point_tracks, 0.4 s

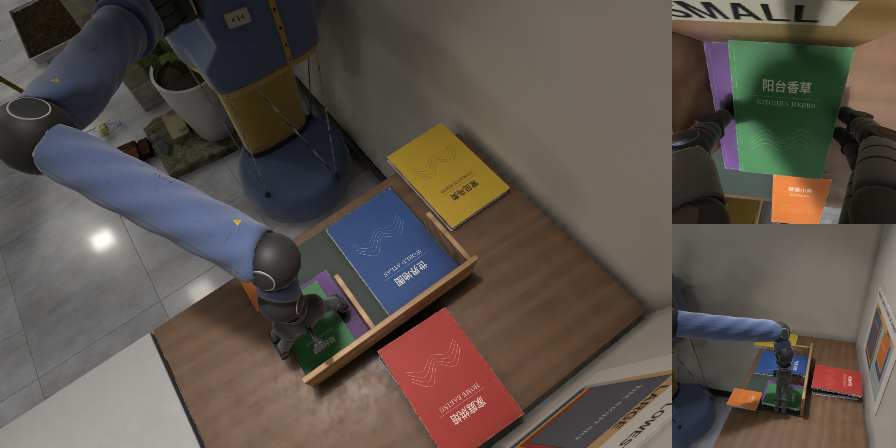R -52 234 943, 16 40 90, -82 56 -10, 140, tips 0 -82 177, 15 80 179, -15 80 178. Base. Camera 992, -10 -43 -90
0: (299.5, 315.8, 0.834)
1: (340.8, 306.0, 0.951)
2: (282.5, 346.9, 0.934)
3: (0.000, -0.082, 0.177)
4: (0.015, 0.080, 0.179)
5: (-0.015, 0.080, 0.178)
base: (0.000, 0.000, 0.000)

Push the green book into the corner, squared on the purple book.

0: (291.7, 315.5, 0.815)
1: (338.1, 302.2, 0.926)
2: (280.0, 344.8, 0.922)
4: (0.015, 0.080, 0.178)
5: (-0.015, 0.079, 0.178)
